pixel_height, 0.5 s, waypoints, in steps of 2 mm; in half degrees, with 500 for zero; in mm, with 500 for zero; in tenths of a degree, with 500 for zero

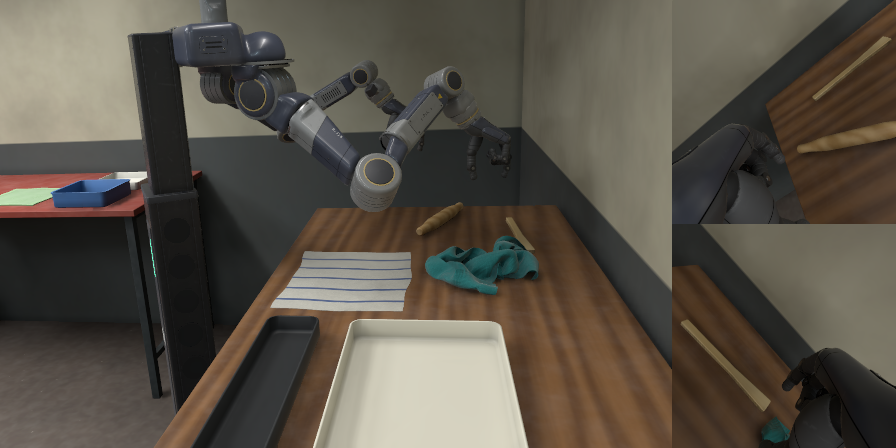R 339 313 1410, -1 100 0, 99 1 12, 38, tips 15 10 124, 15 82 125, 7 44 75, -10 40 66, -22 39 60. L 183 301 1759, -1 100 0, -99 -1 14, 44, tips 15 -6 124, 15 -87 125, 6 -44 74, -10 -40 66, -21 -39 60. Base. Camera 1351, -2 28 96, 100 6 0

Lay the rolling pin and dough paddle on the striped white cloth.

R510199478500522499489t500507500i500494500m500500499r500500501l500500500 L430176488499545499493t500495500i500505500m500500499r500499500l500500499 B500500500
